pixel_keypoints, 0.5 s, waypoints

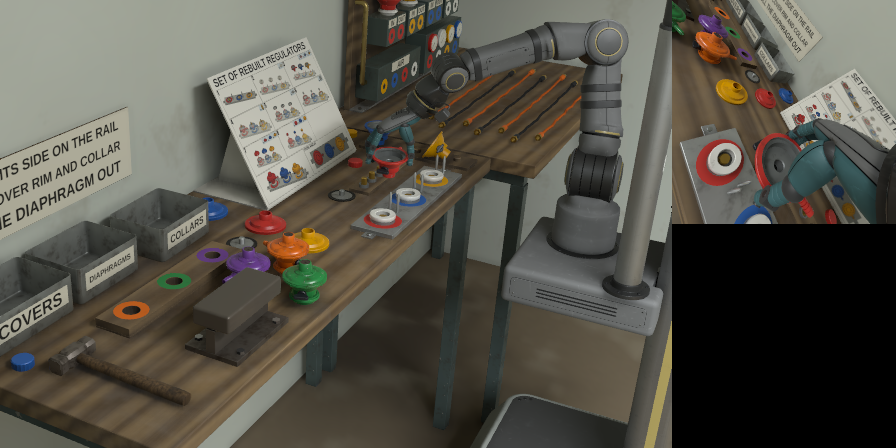R 113 -134 1992, -3 90 43, -100 -7 7, 67, tips 13 1 105, 19 86 105, 5 76 105. Base. Camera 850, 4 -90 -42

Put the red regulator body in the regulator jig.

R551362489565447488530442490t501516501i499491502m500494500 B500500500
